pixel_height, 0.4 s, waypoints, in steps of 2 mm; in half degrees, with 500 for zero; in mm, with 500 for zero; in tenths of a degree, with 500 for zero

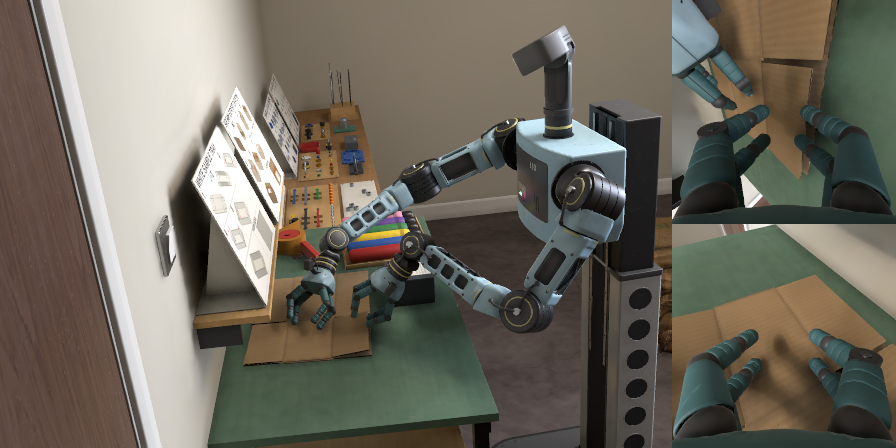R -173 916 1692, -38 60 -70, -88 -2 47, 52, tips 19 -34 131, 19 34 131, -19 38 131, -19 -34 131. L -30 905 1667, -66 75 -1, 75 66 -1, 31, tips 18 25 131, 19 -23 131, -19 -23 131, -19 20 130. Base. Camera 1756, -4 37 93, 99 11 0

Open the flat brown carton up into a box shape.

R306322414500500497499t500500500i500500501m500487499r500492500 L348299447500499502486t500486497i500500501m500500501r500503501 B500500500
